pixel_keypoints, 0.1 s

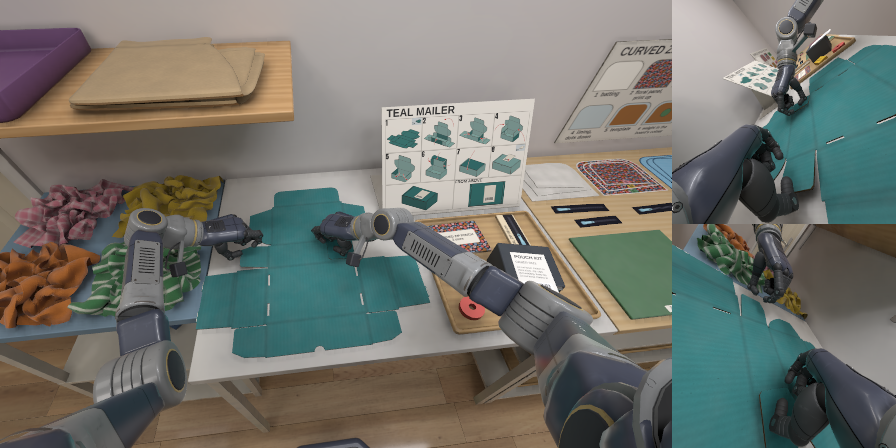R -17 60 828, -15 53 83, -84 -52 18, 13, tips 18 28 104, 17 68 108, 6 44 74, -10 40 66, -22 39 60. L -221 67 786, 27 49 83, -86 50 -2, 15, tips 17 -26 106, 17 -68 108, 6 -43 74, -10 -40 66, -22 -40 59. Base. Head -7 49. Camera 1488, 0 -66 -75

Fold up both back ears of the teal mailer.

R500500509499541507486529508t499497505i500499500m500500500r500500500l500500500 L378512519401550516412540514t500500500i500501500m500500501r500500500l500500500 B500500500 E501500
